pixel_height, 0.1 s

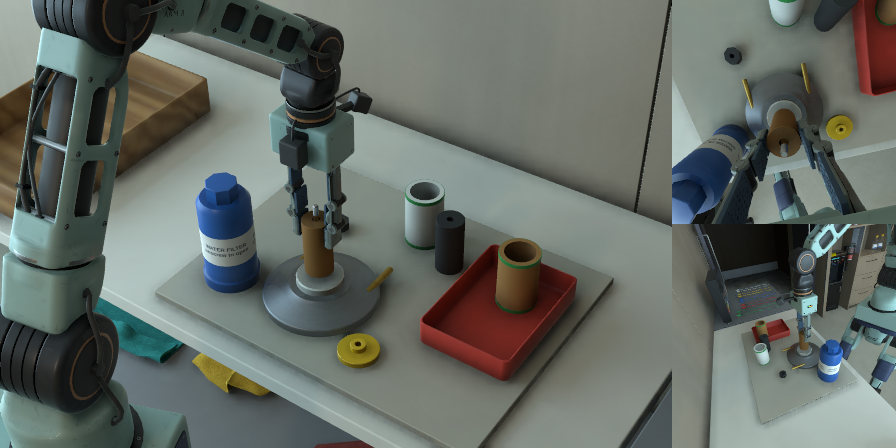R -64 973 1189, -1 100 -1, 81 1 -58, 41. Base. Camera 1116, -2 63 77, 100 4 0

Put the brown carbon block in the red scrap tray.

R314202182500500500494 B500500500
